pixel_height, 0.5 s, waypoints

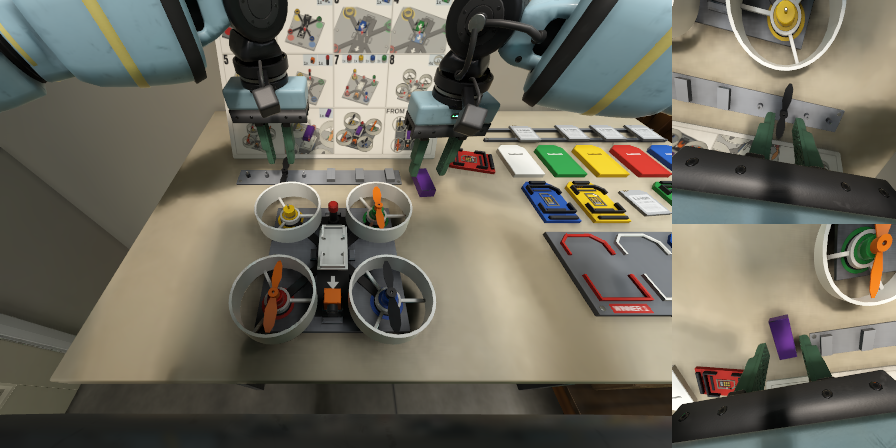R 163 274 341, -1 100 0, -100 -1 -7, 40. L -98 264 362, 0 100 0, -100 0 0, 24. Base. Head 0 52. Camera 318, 0 79 62, 100 0 0

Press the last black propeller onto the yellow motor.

R428167044500500500500 L281158046500499500500 B500500500
